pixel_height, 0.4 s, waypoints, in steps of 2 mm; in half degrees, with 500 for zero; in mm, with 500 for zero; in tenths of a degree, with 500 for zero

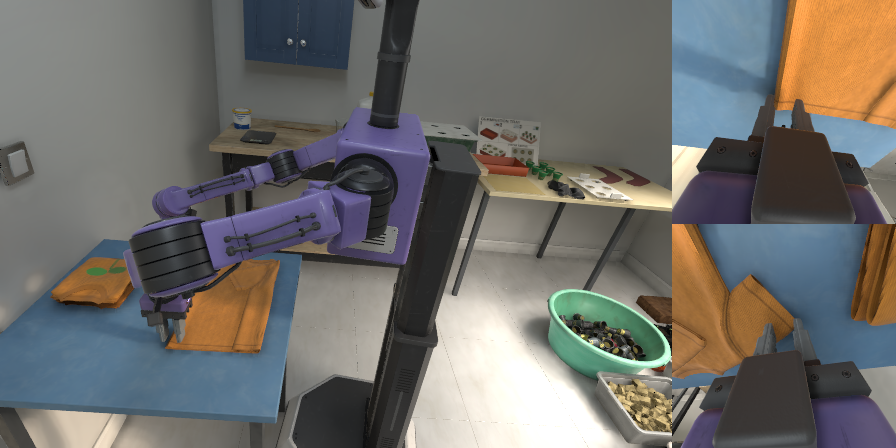R -408 671 883, 0 100 1, -100 0 -1, 27. L -327 674 612, 1 100 0, 100 -1 1, 27. Base. Camera 1507, 4 49 87, 100 -9 0

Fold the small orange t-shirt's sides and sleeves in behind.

R180269407500500500500 L172338408500500500500 B500500500
